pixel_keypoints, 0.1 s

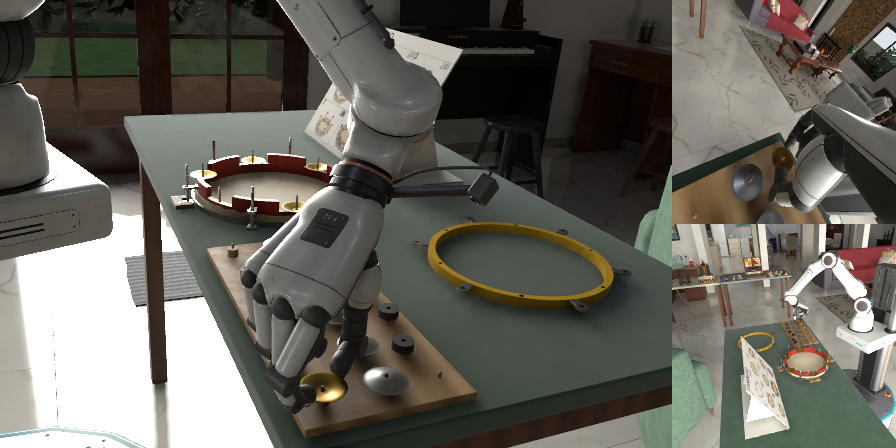R -15 164 661, -7 92 38, -55 29 -78, 20, tips 24 38 154, 24 96 156, 9 62 97, -14 57 87, -30 57 78. Base. Camera 426, 6 -92 -38

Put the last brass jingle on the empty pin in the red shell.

R492585500494732498473758503t500502500i500498500m500500499r500502498l500501498 B500500500
